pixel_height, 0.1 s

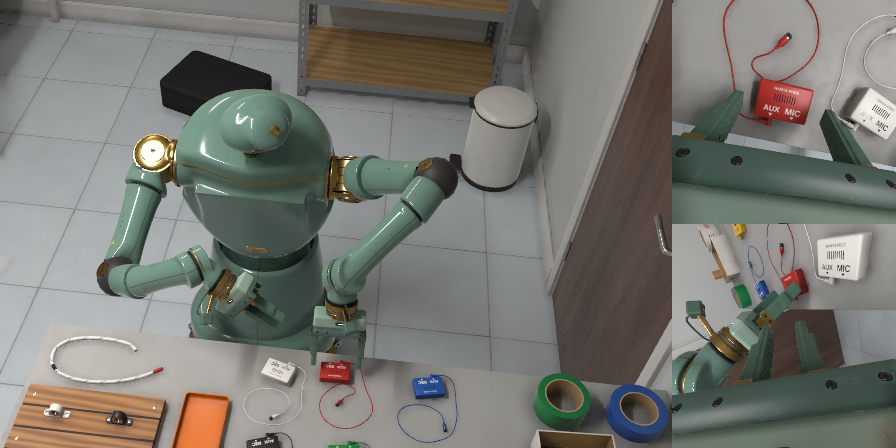R -56 1412 1084, 83 50 -25, -48 87 15, 26. L 78 1489 1038, -3 93 -37, -100 -1 6, 87. Camera 1533, 4 71 70, 100 -5 0

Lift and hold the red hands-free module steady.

R275319121 L335365027500501500496
